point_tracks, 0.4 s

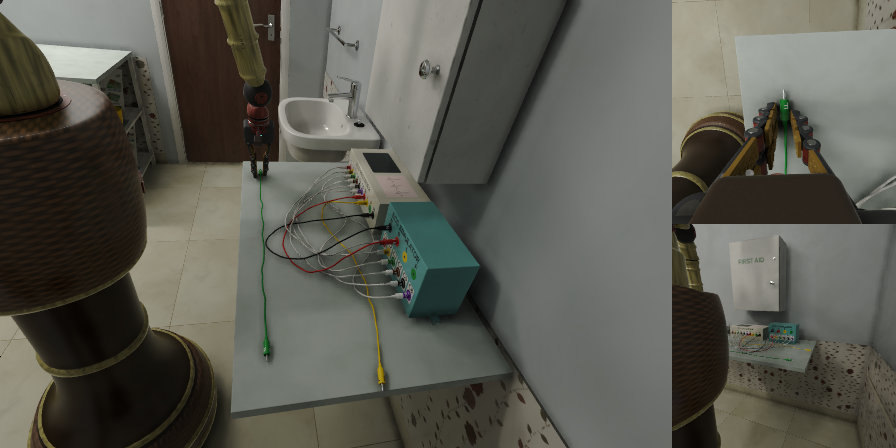R -262 -186 1167, -14 70 70, 98 -3 22, 19. Base. Camera 604, 11 -79 -60
0: (258.2, 138.7, 1.083)
1: (253.2, 169.0, 1.163)
2: (264.7, 169.1, 1.171)
base: (0.000, 0.000, 0.000)

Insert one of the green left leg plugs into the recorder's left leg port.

0: (258.1, 139.9, 1.085)
1: (255.9, 170.2, 1.167)
2: (261.8, 170.2, 1.172)
